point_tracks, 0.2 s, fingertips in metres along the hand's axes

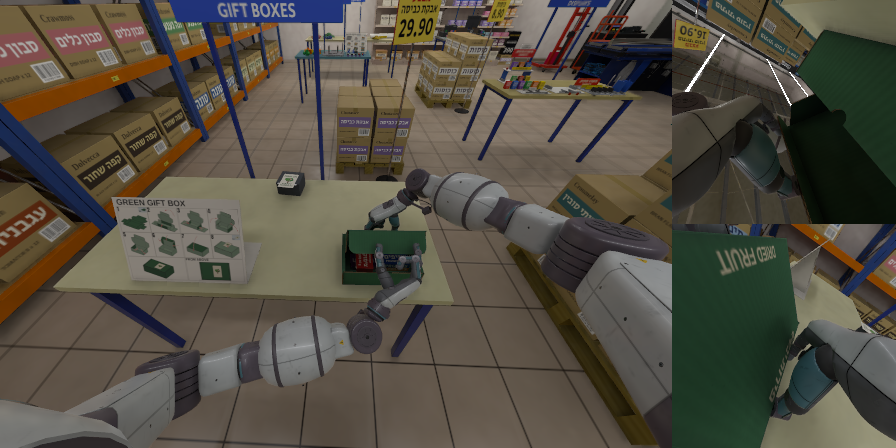R 172 44 883, 0 75 66, -100 -1 1, 55, tips 20 7 154, 20 111 155, 9 54 83. L 186 76 666, 0 -95 32, -100 1 3, 60, tips 23 -3 153, 23 -112 155, 8 -54 93. Base. Head 8 45. Camera 1498, 0 -71 -71
0: (382.9, 210.3, 0.804)
1: (388.2, 234.4, 0.883)
2: (369.0, 234.2, 0.884)
3 thumb: (0.020, 0.007, 0.154)
4 index: (0.020, 0.111, 0.155)
5 middle: (0.009, 0.054, 0.083)
10: (401.5, 290.6, 0.628)
11: (384.0, 248.6, 0.667)
12: (411.0, 248.3, 0.665)
13 thumb: (0.023, -0.003, 0.153)
14 index: (0.023, -0.112, 0.155)
15 middle: (0.008, -0.054, 0.093)
base: (0.000, 0.000, 0.000)
head: (0.140, 0.785)

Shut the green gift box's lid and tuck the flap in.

0: (383.0, 210.8, 0.803)
1: (389.2, 234.8, 0.882)
2: (368.2, 234.6, 0.883)
3 thumb: (0.021, 0.001, 0.153)
4 index: (0.021, 0.115, 0.155)
5 middle: (0.009, 0.055, 0.083)
10: (402.9, 289.3, 0.616)
11: (383.4, 248.5, 0.671)
12: (410.8, 247.0, 0.662)
13 thumb: (0.025, -0.001, 0.152)
14 index: (0.024, -0.109, 0.155)
